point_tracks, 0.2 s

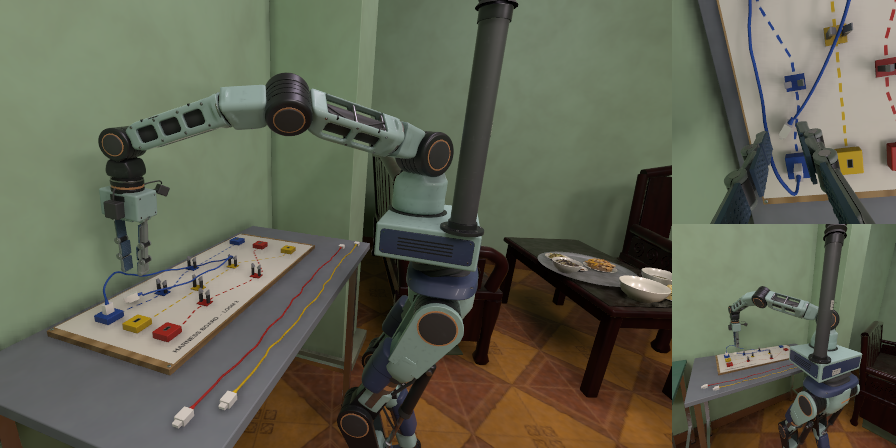R -474 93 801, -13 93 35, 96 20 -17, 32. Base. Camera 456, 4 -96 -29
0: (129.5, 214.7, 0.759)
1: (124.3, 260.1, 0.805)
2: (143.3, 264.9, 0.796)
base: (0.000, 0.000, 0.000)

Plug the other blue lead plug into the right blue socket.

0: (123.4, 218.5, 0.746)
1: (119.4, 264.3, 0.793)
2: (137.3, 269.8, 0.781)
